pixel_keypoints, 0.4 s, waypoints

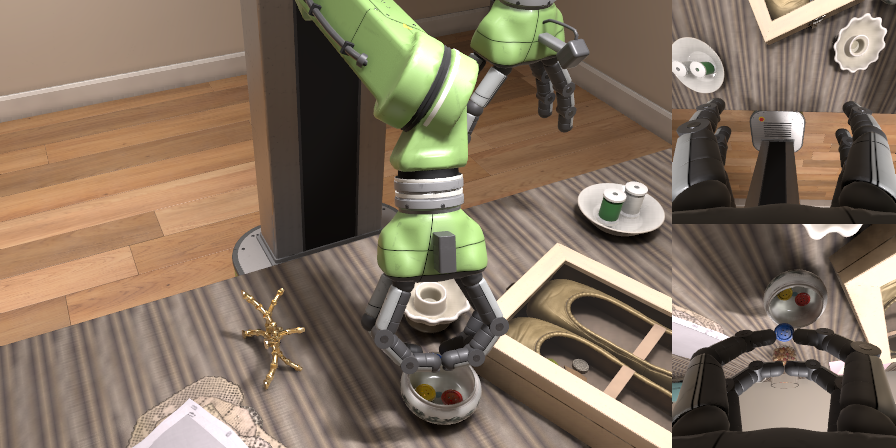R 91 132 614, 6 98 18, 99 -9 11, 15, tips 18 -15 131, 18 17 131, -18 8 126, -18 -8 126. L 191 -110 769, 0 78 63, -91 26 -32, 126, tips 18 74 147, 18 -74 147, -18 -74 147, -18 74 147. Camera 562, 0 -78 -63

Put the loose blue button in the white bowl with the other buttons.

R609543523600736511622734506t500507496i500490495m500500500r500500500 L683205500
